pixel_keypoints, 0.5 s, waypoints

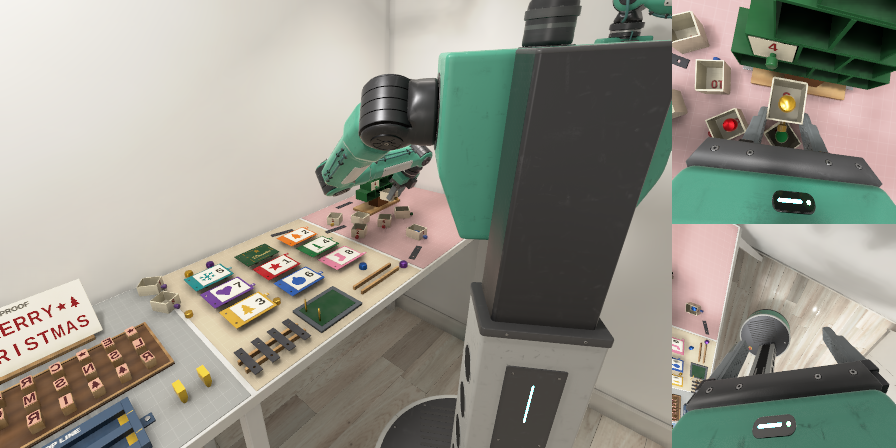R 725 -358 937, 5 90 43, 98 4 -20, 110. L 229 -114 1399, -31 64 70, 71 -34 62, 47. Base. Camera 1366, -6 -90 -43

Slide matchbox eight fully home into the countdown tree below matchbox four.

R784221500 L567421507558451504549457510 B500500500
